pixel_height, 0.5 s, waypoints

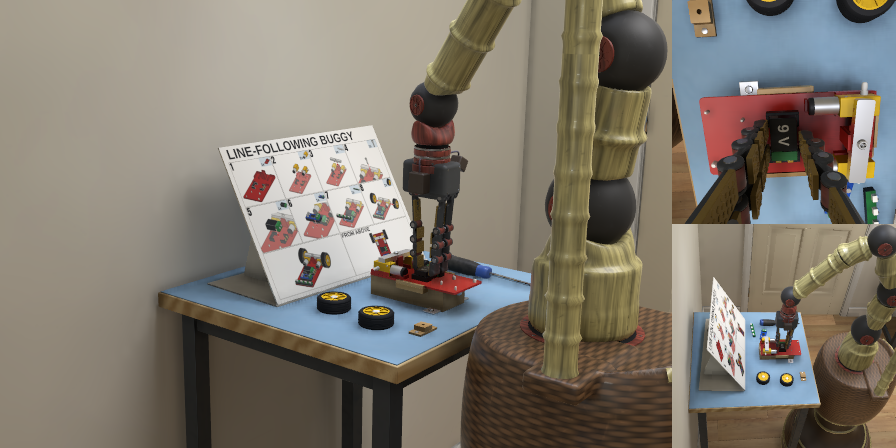R 167 459 1602, 0 100 0, -76 0 65, 30. Camera 534, 0 24 97, 100 -1 0

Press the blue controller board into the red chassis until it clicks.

R428255083500500500504
